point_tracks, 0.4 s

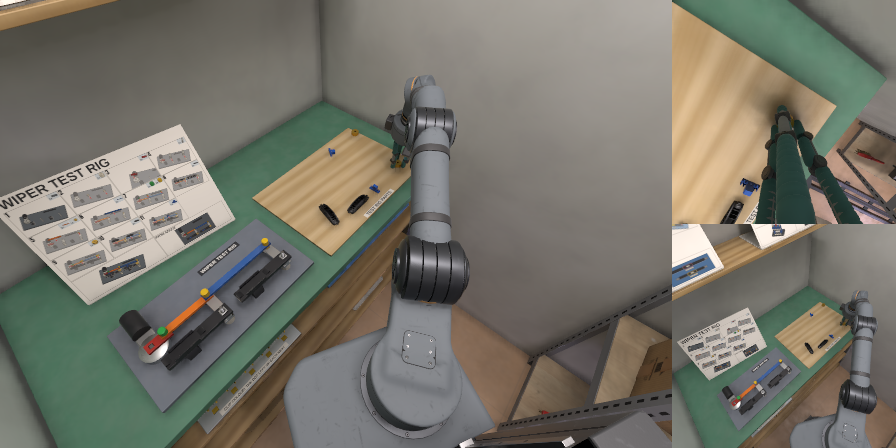R 217 -217 1057, -1 43 90, 83 -49 25, 26. Camera 733, 0 -61 -79
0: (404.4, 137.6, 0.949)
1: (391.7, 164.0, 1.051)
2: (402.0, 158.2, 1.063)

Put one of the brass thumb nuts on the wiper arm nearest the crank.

0: (404.9, 133.6, 0.935)
1: (394.8, 159.2, 1.040)
2: (399.4, 156.6, 1.046)
